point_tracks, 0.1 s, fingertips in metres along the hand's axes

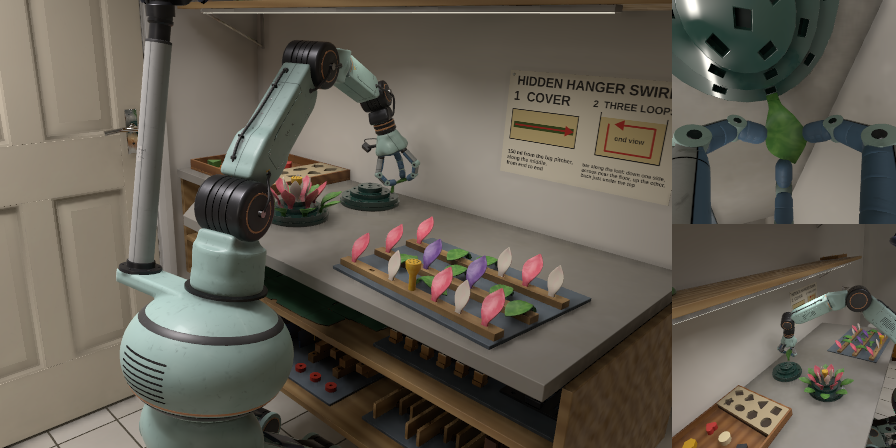R 190 -122 1692, 33 90 29, 89 -40 21, 39, tips 0 -27 133, 25 14 133, -24 13 132. Base. Camera 499, 2 -95 -32
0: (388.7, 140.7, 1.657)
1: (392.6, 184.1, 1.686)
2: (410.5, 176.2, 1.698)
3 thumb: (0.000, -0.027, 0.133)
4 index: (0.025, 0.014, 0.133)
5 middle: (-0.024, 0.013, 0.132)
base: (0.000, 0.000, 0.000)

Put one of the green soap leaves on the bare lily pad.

0: (388.7, 142.1, 1.658)
1: (394.8, 184.5, 1.689)
2: (408.2, 178.5, 1.698)
3 thumb: (0.000, -0.024, 0.131)
4 index: (0.018, 0.010, 0.129)
5 middle: (-0.019, 0.012, 0.131)
